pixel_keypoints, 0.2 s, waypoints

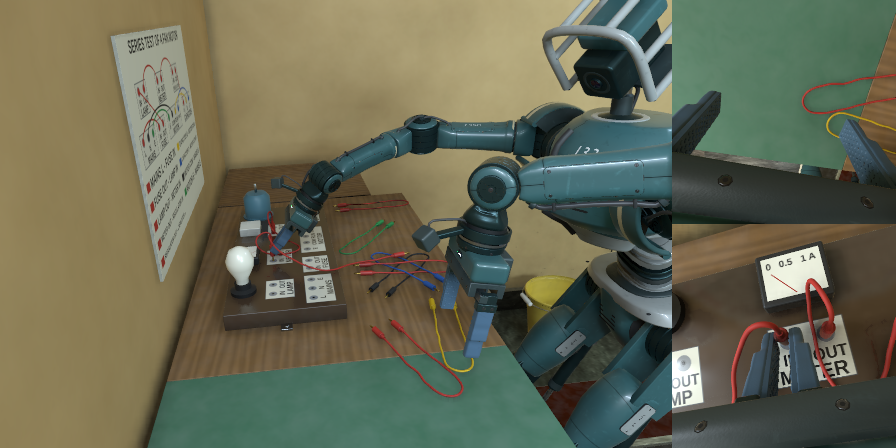R -143 55 1252, -57 78 26, -9 -38 92, 11. L 174 140 741, -14 92 37, -7 -39 92, 110. Base. Camera 595, -5 -92 -38

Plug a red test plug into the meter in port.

R467477502439538506440533497 B500500500
